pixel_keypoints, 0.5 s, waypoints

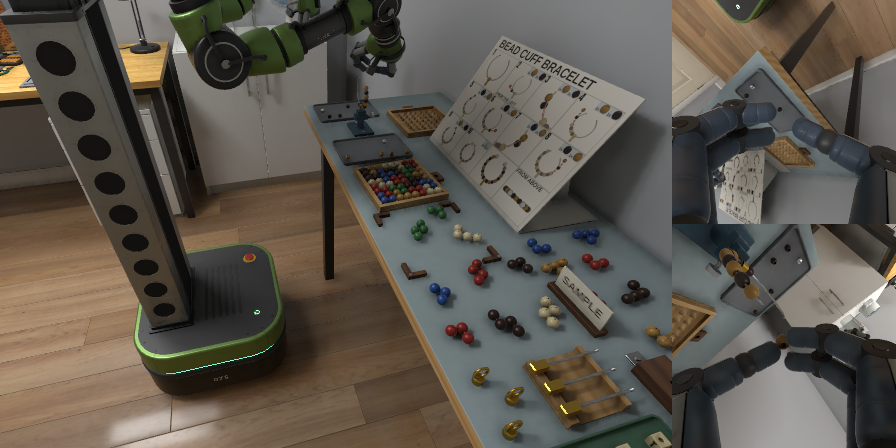R 83 -411 1023, -29 7 95, -87 -43 -24, 3, tips 0 -11 129, 12 10 131, -12 7 130. L -74 -593 1272, 12 98 18, 52 -21 83, 13, tips 0 15 130, 12 -15 131, -12 -14 131. Base. Camera 1308, 0 -77 -63

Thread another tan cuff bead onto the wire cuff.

R544248529528276525523272526t500500500i500498500m500500500 L472172500478231497475229503t500500500i500500500m500500500 B500500500
